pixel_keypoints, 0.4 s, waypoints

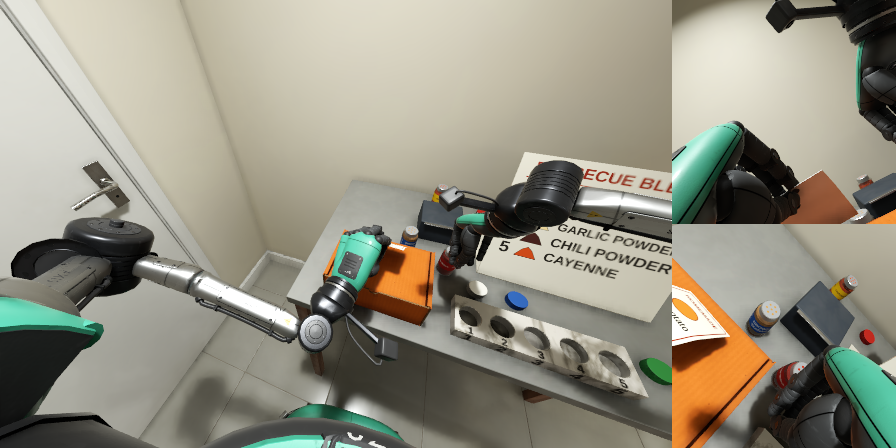R 250 77 463, -4 86 51, 15 -50 85, 0, tips 14 42 123, 21 51 126, 4 51 125, -13 51 122, -28 53 109. L 99 41 464, 52 -15 84, -17 95 27, 0, tips 15 -39 124, 21 -51 125, 4 -50 125, -12 -47 122, -28 -49 110. Base. Head 14 41. Camera 532, -1 -72 -69

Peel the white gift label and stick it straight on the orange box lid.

R599464587586541578585533575t501502500i500497499m500500500r500500500l500500500 L521553501545535501547521501t502490497i499506498m500503499r500500500l500500500 B500500500 E499500
